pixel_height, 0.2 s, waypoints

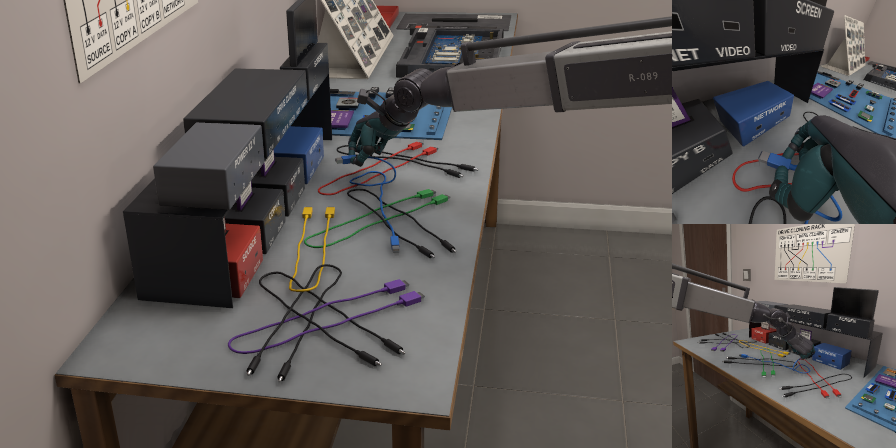R 1 728 1682, -46 87 -16, -20 8 98, 0, tips 18 35 105, 19 57 104, 7 33 70, -8 29 64, -17 31 56. Base. Camera 777, -2 46 89, 100 4 0

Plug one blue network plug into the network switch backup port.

R350153049501520499500t502520486i504482486m500500500r500500499l501500502
